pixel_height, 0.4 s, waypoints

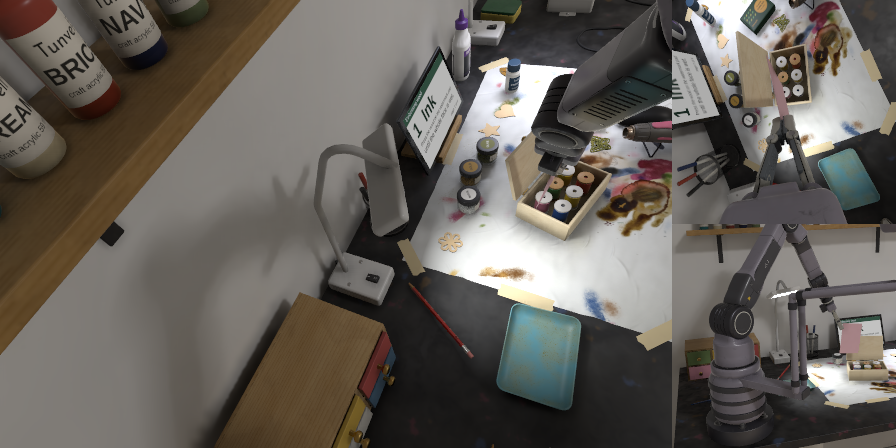R 208 519 432, 19 89 41, 80 10 -60, 0. Camera 736, -19 79 58, 97 23 0

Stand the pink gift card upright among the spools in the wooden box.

R561147196493516482501
